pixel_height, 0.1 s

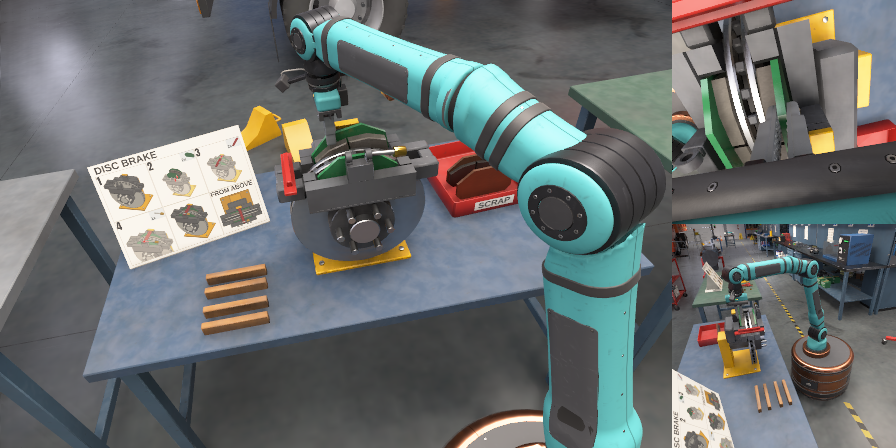R -60 494 838, 0 100 1, -16 -1 99, 8. Base. Camera 861, -6 67 74, 100 10 0

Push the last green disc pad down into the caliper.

R330131381498500500492 B500500500
